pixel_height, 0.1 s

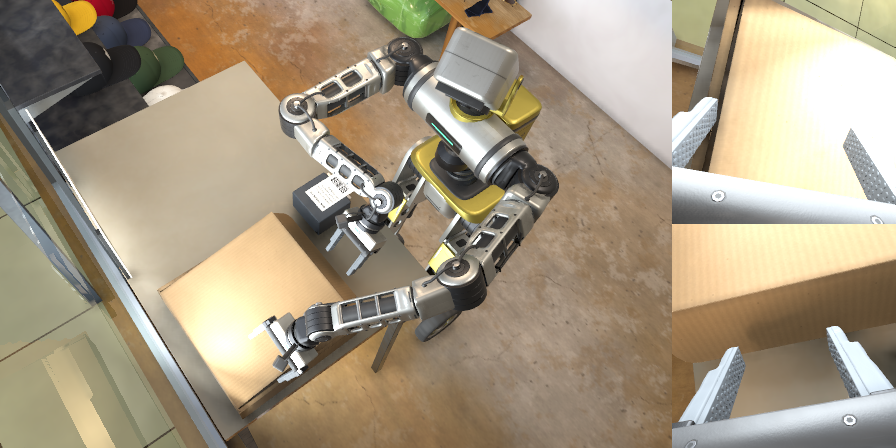R 79 1261 585, -43 84 -33, -61 0 79, 70. L -84 1288 353, -54 84 -9, -59 -29 76, 106. Base. Camera 1403, 5 88 47, 100 -5 0

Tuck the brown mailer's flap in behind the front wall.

R342257139499500501500 L268355114501496500499 B500500500
